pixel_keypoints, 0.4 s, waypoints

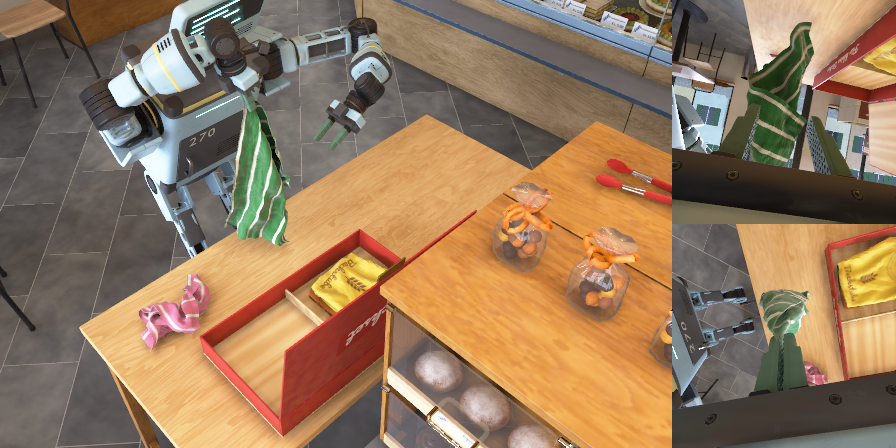R -214 -296 1628, 20 57 79, 68 51 -53, 2. L -32 -240 1919, -63 78 -7, 68 50 -54, 50. Base. Camera 1433, -2 -72 -69

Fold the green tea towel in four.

R398266500410318501417325499 L514330500496384500480369500 B500500500
